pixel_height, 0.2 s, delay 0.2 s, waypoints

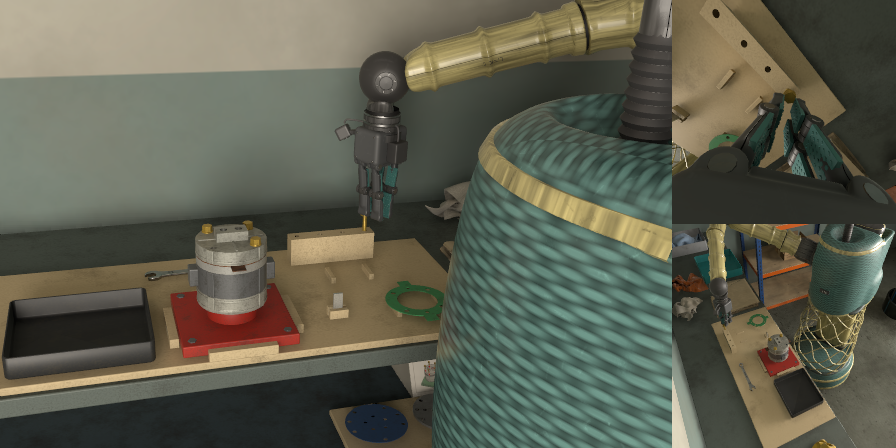R 88 527 1349, -2 100 0, 69 1 73, 12. Base. Camera 642, 1 38 92, 100 -3 0

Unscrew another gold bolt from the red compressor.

R375206114500500500507 B500500500
